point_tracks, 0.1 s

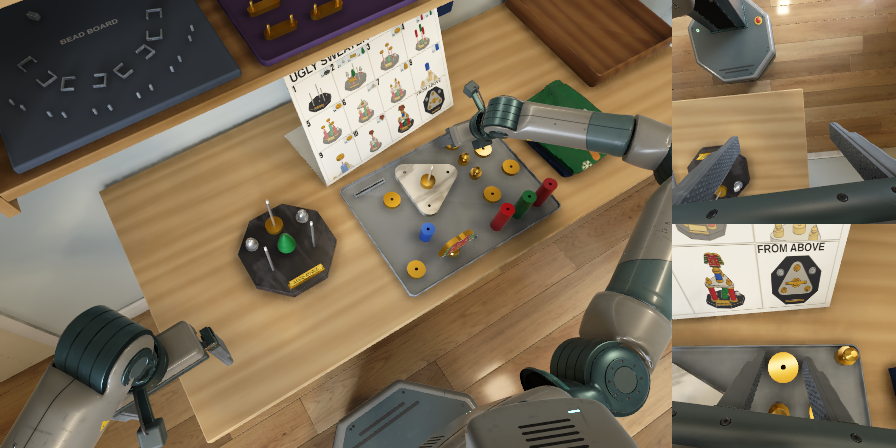R 297 -217 1237, -16 0 99, 93 -34 15, 53. L -224 234 711, 1 42 91, -84 50 -23, 128. Base. Camera 1054, -1 -42 -91
0: (471.8, 129.3, 1.118)
1: (438.4, 142.6, 1.231)
2: (463.7, 133.6, 1.242)
10: (154.0, 370.1, 0.603)
11: (135.7, 411.9, 0.695)
12: (227.0, 354.0, 0.728)
base: (0.000, 0.000, 0.000)

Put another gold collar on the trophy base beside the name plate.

0: (471.7, 130.0, 1.118)
1: (445.2, 140.3, 1.234)
2: (456.6, 136.3, 1.239)
10: (154.0, 370.2, 0.603)
11: (135.8, 411.9, 0.695)
12: (227.1, 354.0, 0.728)
